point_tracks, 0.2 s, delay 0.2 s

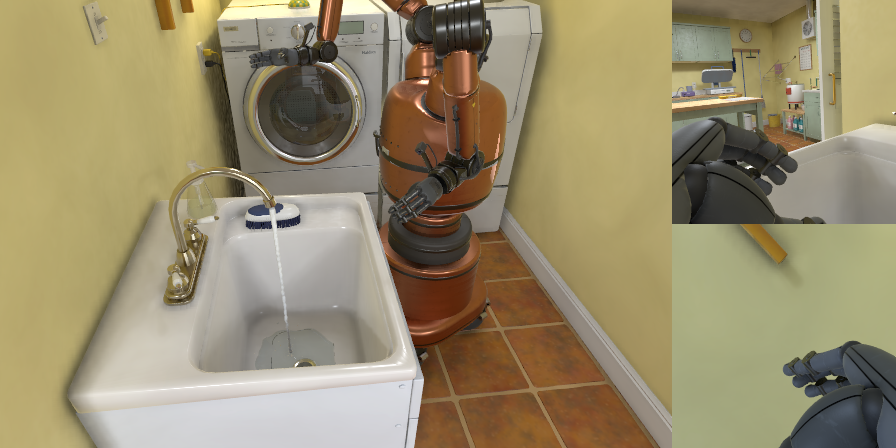R -213 -503 1309, -42 46 -78, -90 -13 41, 81, tips 13 -10 103, 18 89 104, 3 90 105, -11 90 102. L 126 -31 931, -81 55 20, 11 -20 97, 37, tips 12 -15 105, 18 -64 105, 4 -65 105, -11 -65 102. Camera 1483, -2 -83 -56
0: (284.9, 51.0, 1.403)
1: (278.7, 56.3, 1.288)
2: (251.0, 57.4, 1.330)
3: (0.013, -0.010, 0.103)
4: (0.018, 0.089, 0.104)
5: (0.003, 0.090, 0.105)
6: (-0.011, 0.090, 0.102)
10: (441.1, 176.5, 0.907)
11: (393.0, 206.3, 0.958)
12: (393.6, 210.7, 0.903)
13: (0.012, -0.015, 0.105)
14: (0.018, -0.064, 0.105)
15: (0.004, -0.065, 0.105)
16: (-0.011, -0.065, 0.102)

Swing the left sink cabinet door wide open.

0: (284.9, 50.9, 1.402)
1: (278.6, 56.3, 1.288)
2: (250.9, 57.4, 1.330)
10: (470.9, 206.4, 0.907)
11: (419.4, 232.3, 0.957)
12: (425.1, 242.8, 0.903)
14: (0.018, -0.065, 0.105)
